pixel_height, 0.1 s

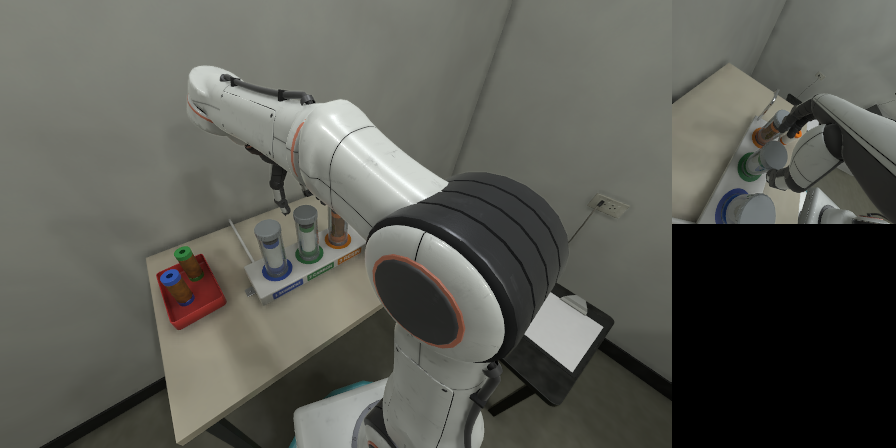R -79 381 510, 0 100 -1, 87 0 49, 77, tips 20 17 177, 34 115 178, 9 116 178, -14 57 91, -31 56 81. Camera 609, 0 67 74, 100 0 0

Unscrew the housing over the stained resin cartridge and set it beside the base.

R307196236500483500498t501501500i500499499m500499500r500500502l501500502
